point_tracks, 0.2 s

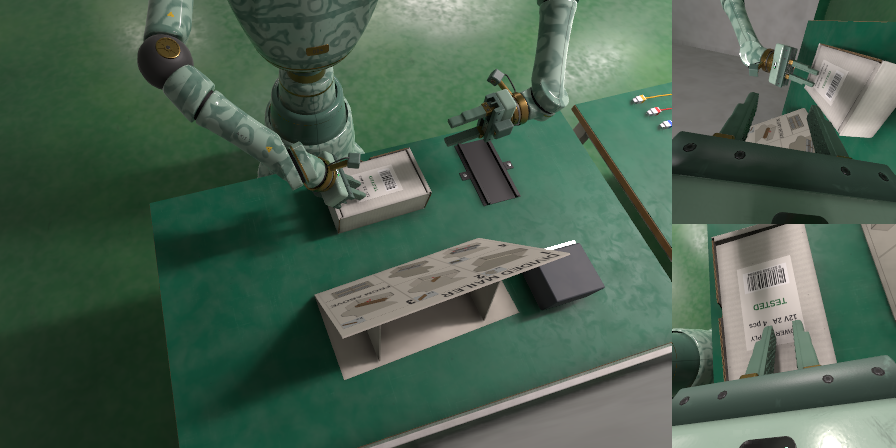R 49 -78 971, 60 16 78, 32 85 -42, 22. L 249 -197 904, -94 33 0, 13 37 92, 59. Base. Camera 1737, 3 -43 -90
0: (323.8, 176.3, 0.877)
1: (353.2, 181.6, 0.980)
2: (359.4, 196.4, 0.963)
10: (504.8, 111.9, 0.904)
11: (449.6, 140.9, 0.940)
12: (454.3, 119.5, 0.867)
base: (0.000, 0.000, 0.000)

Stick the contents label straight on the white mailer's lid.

0: (323.8, 176.8, 0.878)
1: (352.8, 181.9, 0.981)
2: (359.1, 196.9, 0.964)
10: (504.9, 112.5, 0.904)
11: (449.7, 141.4, 0.940)
12: (454.4, 120.1, 0.867)
